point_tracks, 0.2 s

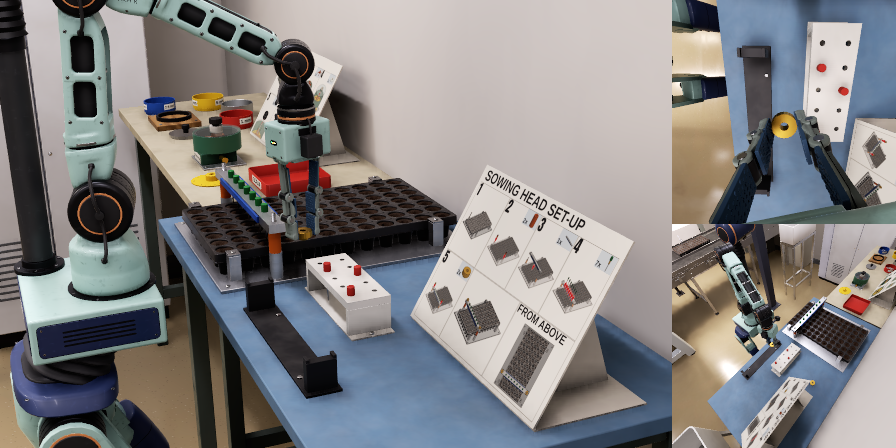R -58 0 1751, 4 94 32, 81 -22 55, 30. Base. Camera 1656, -4 -94 -34
0: (297.7, 155.4, 1.712)
1: (289.1, 226.2, 1.738)
2: (313.2, 219.7, 1.765)
base: (0.000, 0.000, 0.000)

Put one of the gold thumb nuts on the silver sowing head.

0: (289.8, 139.7, 1.754)
1: (289.0, 207.3, 1.787)
2: (297.5, 204.5, 1.800)
